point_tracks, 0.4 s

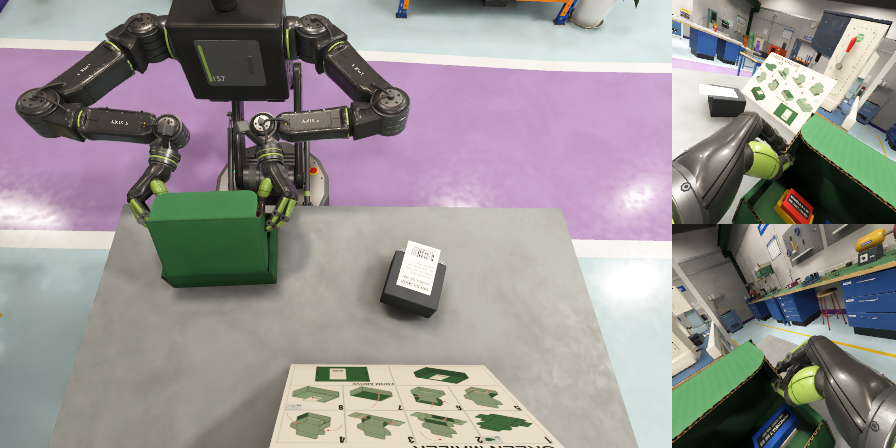R -380 4 805, 41 91 3, -84 39 -38, 0, tips 20 38 124, 26 55 127, 3 48 124, -12 43 120, -28 49 110. L -157 -2 812, -39 92 3, -85 -37 37, 0, tips 19 -42 123, 17 -58 127, 5 -55 126, -12 -43 120, -28 -49 109. Base. Camera 1657, 2 -46 -89
0: (136.8, 174.4, 0.801)
1: (165.1, 223.1, 0.809)
2: (155.8, 226.7, 0.801)
3: (0.020, 0.038, 0.124)
4: (0.026, 0.055, 0.127)
5: (0.003, 0.048, 0.124)
6: (-0.012, 0.043, 0.120)
7: (-0.028, 0.049, 0.110)
10: (284.6, 171.8, 0.809)
11: (260.0, 220.6, 0.816)
12: (267.1, 224.0, 0.809)
13: (0.019, -0.042, 0.123)
14: (0.017, -0.058, 0.127)
15: (0.005, -0.055, 0.126)
16: (-0.012, -0.043, 0.120)
17: (-0.028, -0.049, 0.109)
base: (0.000, 0.000, 0.000)

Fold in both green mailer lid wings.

0: (138.9, 175.6, 0.803)
1: (168.5, 223.6, 0.813)
2: (159.4, 227.4, 0.805)
3: (0.020, 0.041, 0.123)
4: (0.025, 0.053, 0.126)
6: (-0.012, 0.044, 0.120)
10: (284.1, 173.3, 0.810)
11: (258.7, 221.4, 0.820)
12: (265.6, 225.0, 0.812)
13: (0.019, -0.063, 0.113)
14: (0.020, -0.035, 0.118)
15: (0.005, -0.043, 0.120)
